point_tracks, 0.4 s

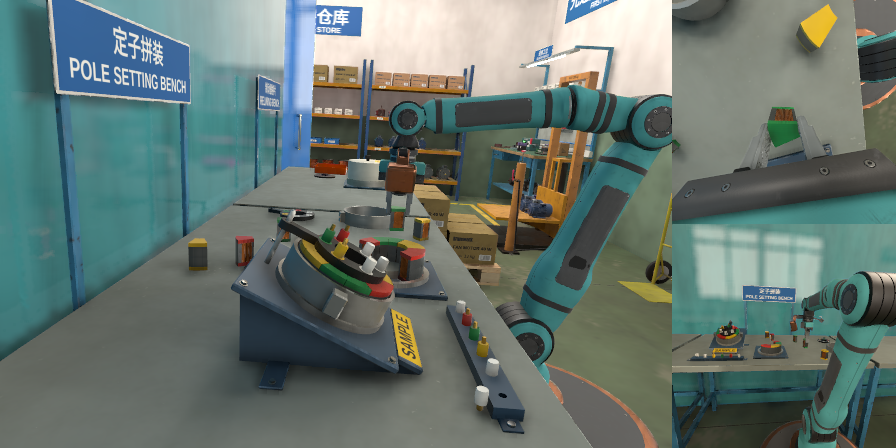R 158 -38 1134, -6 97 24, 99 9 -14, 37. Base. Camera 321, 6 -97 -23
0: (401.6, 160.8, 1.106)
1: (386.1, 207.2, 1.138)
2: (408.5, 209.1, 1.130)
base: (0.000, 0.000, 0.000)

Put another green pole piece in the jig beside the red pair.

0: (402.3, 155.5, 1.052)
1: (388.8, 205.3, 1.075)
2: (406.7, 205.6, 1.084)
